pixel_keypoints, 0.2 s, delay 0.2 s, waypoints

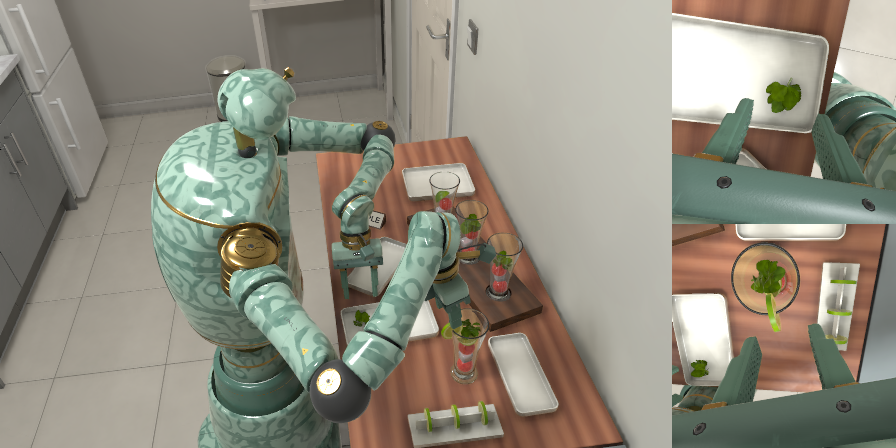R 212 165 1101, 25 70 67, 35 58 -74, 44. L 57 157 1357, 9 93 36, -100 10 1, 55. Base. Camera 1083, -8 -77 -64

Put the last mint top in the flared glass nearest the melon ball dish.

R603567500 L519540509508612509539608509
